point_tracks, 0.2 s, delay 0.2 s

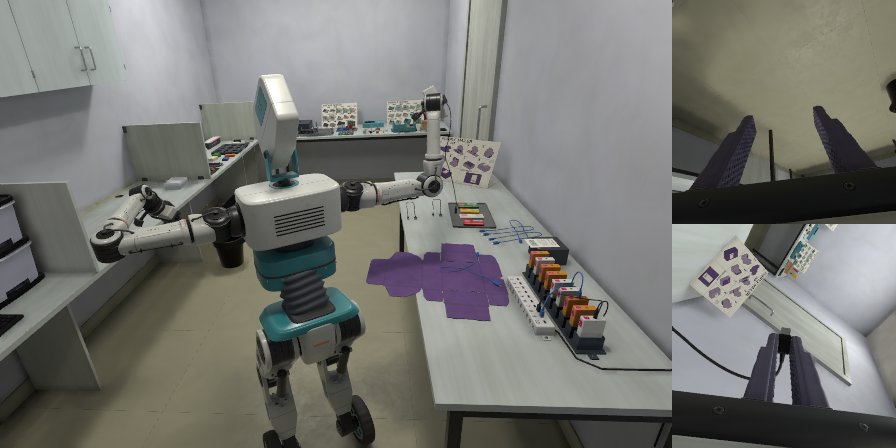R 426 -498 1663, 29 -23 93, -44 -89 -8, 15. L -613 30 1614, 33 53 78, -87 -16 47, 70. Base. Camera 860, -6 -91 -40
0: (434.6, 103.3, 1.552)
1: (437.8, 108.6, 1.665)
2: (434.4, 101.0, 1.662)
10: (165.5, 214.5, 1.520)
11: (177.6, 228.6, 1.636)
12: (192.8, 232.3, 1.593)
base: (0.000, 0.000, 0.000)

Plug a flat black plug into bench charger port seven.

0: (434.5, 93.4, 1.525)
1: (439.1, 94.8, 1.632)
2: (436.5, 90.7, 1.631)
10: (165.6, 214.5, 1.520)
11: (177.6, 228.7, 1.636)
12: (192.8, 232.3, 1.593)
